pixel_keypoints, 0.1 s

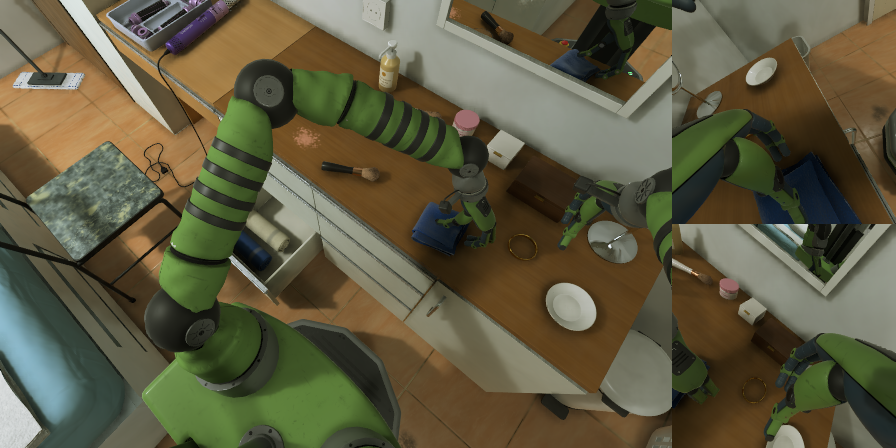R 439 14 652, -6 55 83, 53 -69 49, 44, tips 15 11 146, 23 70 144, 6 70 143. L 292 16 846, -15 32 94, -84 -54 5, 70, tips 15 1 145, 23 -84 144, 6 -84 144. Camera 1536, -4 -43 -90

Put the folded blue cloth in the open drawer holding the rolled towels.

R776450500726529498733490502t500499500m500501500 L640489529599498526632528524t500503500i500498500m500498500
